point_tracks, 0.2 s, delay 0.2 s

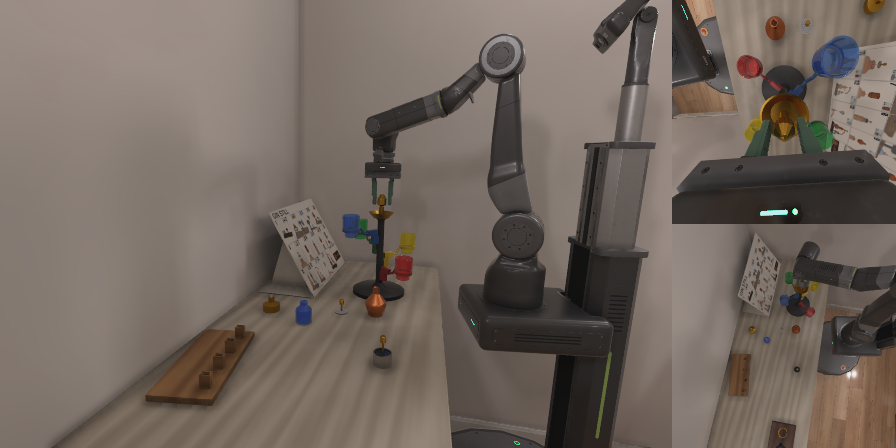R 147 -73 1228, -2 98 18, -98 -5 20, 37. Base. Camera 450, 2 -98 -18
0: (382.6, 161.7, 1.206)
1: (390.1, 200.3, 1.222)
2: (372.2, 199.5, 1.234)
base: (0.000, 0.000, 0.000)

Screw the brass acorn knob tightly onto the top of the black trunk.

0: (382.5, 161.7, 1.207)
1: (386.9, 199.3, 1.247)
2: (375.1, 200.5, 1.209)
